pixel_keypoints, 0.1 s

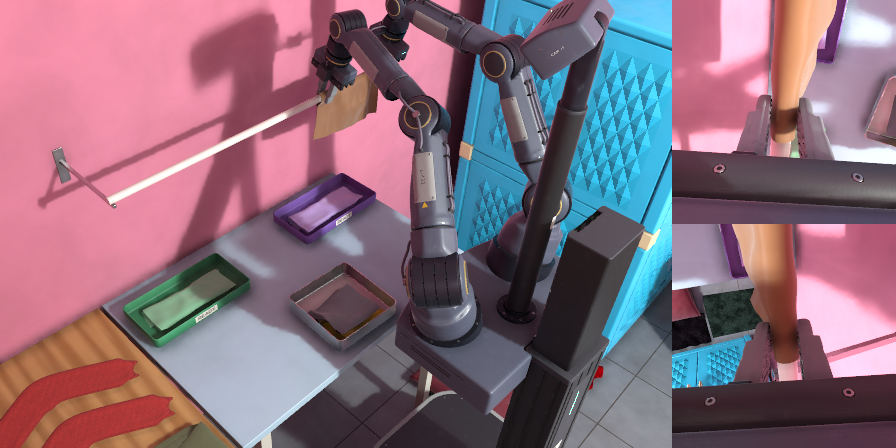R 110 -421 1836, -25 55 79, -66 -70 28, 21. L -28 -332 1731, -25 56 79, 66 69 -28, 21. Base. Camera 1351, 2 -76 -65

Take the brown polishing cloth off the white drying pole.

R553217499543274500535263498 L501252498492311499484298498 B500500500
